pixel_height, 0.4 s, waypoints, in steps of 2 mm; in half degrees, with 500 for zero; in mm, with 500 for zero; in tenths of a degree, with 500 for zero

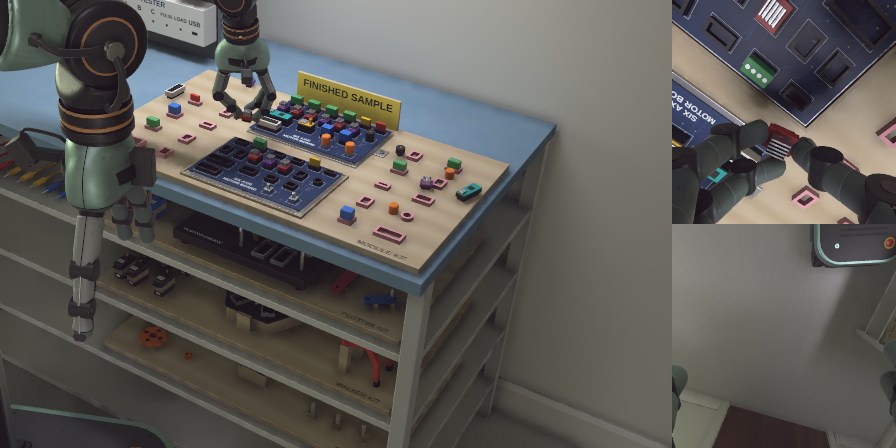R -174 515 676, 0 100 0, 13 0 99, 126, tips 0 -75 146, 12 74 147, -12 74 147. L -111 725 1432, 4 99 15, -99 6 -13, 8, tips 0 13 145, 12 -18 147, -12 -6 143. Base. Camera 1584, 4 55 83, 100 -6 0

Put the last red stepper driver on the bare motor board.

R110271535 L241122428501412499492t500492497i500514495m500499501 B500500500
